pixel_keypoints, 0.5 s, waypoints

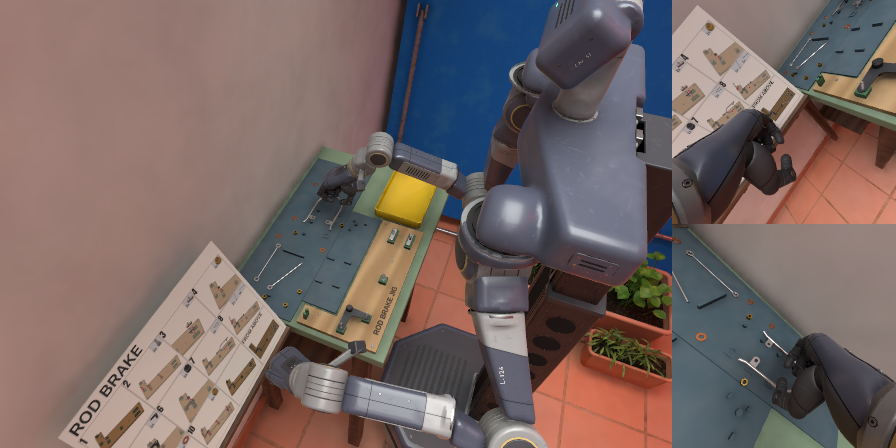R 3 -59 1307, 3 66 75, -96 -18 20, 7, tips 18 31 107, 18 63 108, 6 43 74, -10 40 66, -22 39 60. L -81 326 957, 1 65 76, 66 57 -49, 8, tips 18 -30 106, 18 -64 108, 6 -43 74, -10 -40 66, -22 -39 60. Base. Camera 1005, 0 -65 -76

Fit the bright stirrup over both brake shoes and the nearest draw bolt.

R495398551500444548494442547t500500500i500499501m500500500r499500500l500500500 L456694500466739498456721502t501500500i501501500m500500500r500500499l500500499 B500500500
